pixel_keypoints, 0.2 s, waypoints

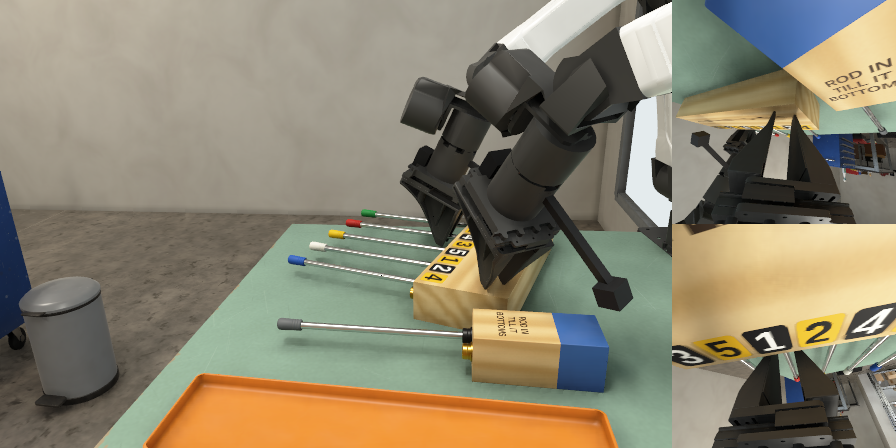R 170 20 851, -32 81 50, -50 30 -81, 20. L 181 61 610, -19 57 80, -92 17 -34, 22. Camera 331, -5 -94 -33

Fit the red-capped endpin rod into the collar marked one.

R642419499612510499603523499 L711486501641584499674572502
